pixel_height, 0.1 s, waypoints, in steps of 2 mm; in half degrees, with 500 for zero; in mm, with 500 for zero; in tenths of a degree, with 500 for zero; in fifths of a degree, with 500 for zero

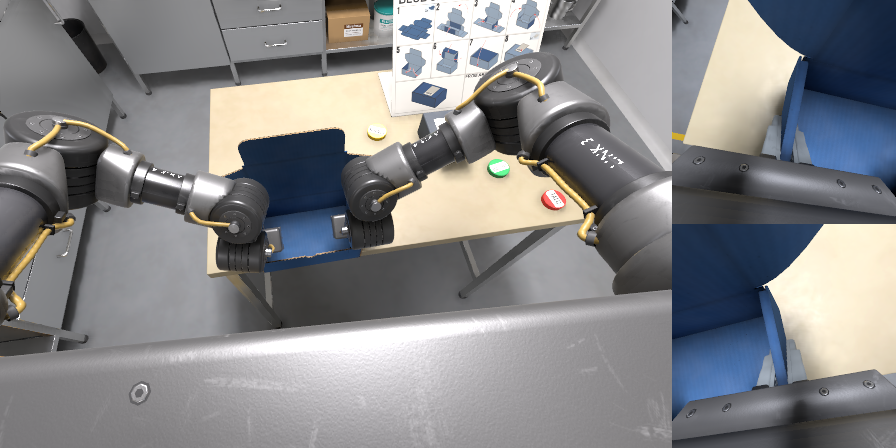R 40 688 355, -8 87 49, 99 0 16, 9. L -172 689 313, -8 86 50, 99 0 17, 9. Base. Head -6 63. Camera 1578, 0 89 45, 100 0 0

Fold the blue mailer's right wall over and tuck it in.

R352220444501500500491 L260237444499501500496 B524500499
